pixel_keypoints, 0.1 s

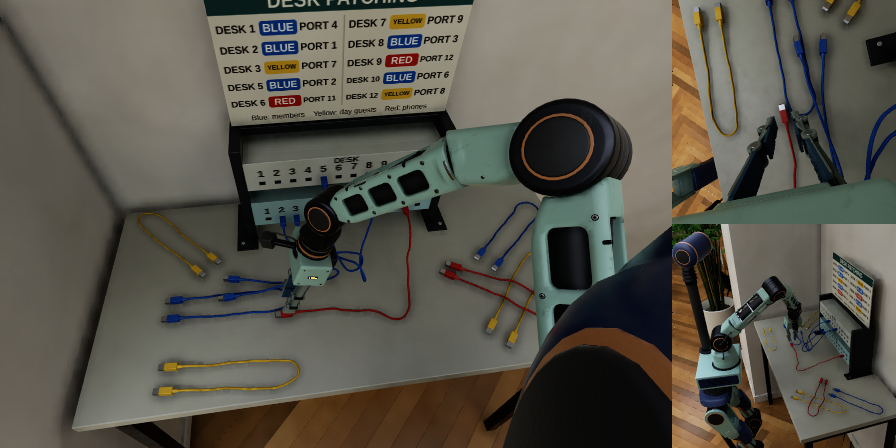R -98 157 844, -32 64 70, -17 -76 62, 27. Base. Camera 820, 2 -64 -77

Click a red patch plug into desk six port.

R470571525456631523454602523 B500500500
